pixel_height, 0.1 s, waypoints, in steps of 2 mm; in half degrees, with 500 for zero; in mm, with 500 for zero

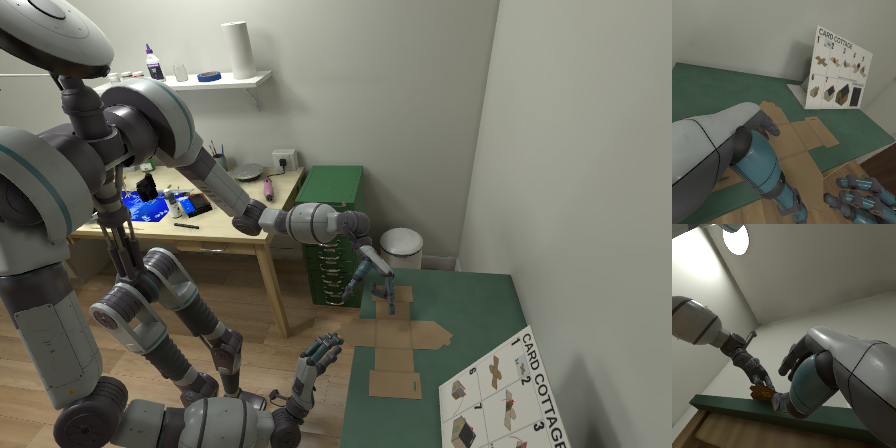R -72 846 601, 73 -1 68, -1 -100 0, 32, tips 22 32 153, 30 85 154, 6 84 155. L 34 791 707, -34 65 -68, -93 -13 34, 85, tips 21 14 152, 22 -129 153, 8 -55 93. Camera 1651, -5 58 82, 100 8 0

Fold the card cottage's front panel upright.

R344337402500500500486t500506500i500492500m500492500 L370305421499499500501t500500500i500500500m500500501
